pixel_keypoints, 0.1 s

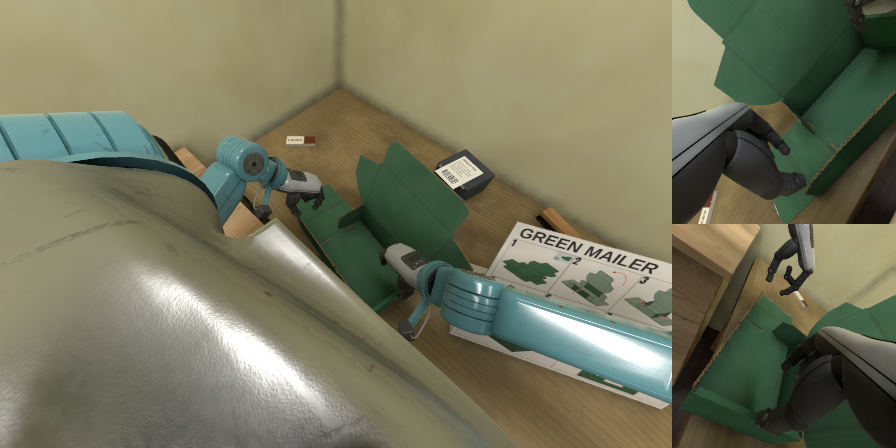R 119 111 561, -2 47 88, -38 -82 43, 40, tips 15 9 124, 15 84 126, 6 44 75. L -72 -37 653, -5 52 85, -90 35 -27, 17, tips 15 -24 125, 15 -69 125, 7 -43 74. Base. Head 45 60. Camera 657, 0 -50 -86

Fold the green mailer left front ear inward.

R563532514556589506545545514t500501500i500499500m500500500 L467426500463480500477472500t500500500i500500500m500499500 B500500500
